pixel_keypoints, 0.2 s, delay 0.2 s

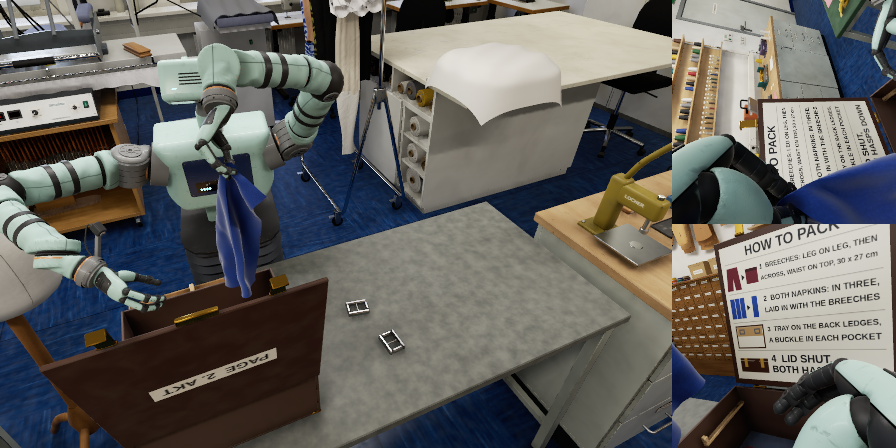R -367 137 881, 76 20 62, 44 54 -72, 41, tips 12 13 104, 18 66 106, 3 67 105. L -194 -95 783, 47 85 24, 49 -47 73, 0, tips 13 -35 104, 19 -43 106, 4 -38 103. Base. Camera 935, -2 -80 -61

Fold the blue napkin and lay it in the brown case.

R262591513325580510329612505t500501500i500500500m500500500 L357316506393405486384410488t506466478i496526485m500508495
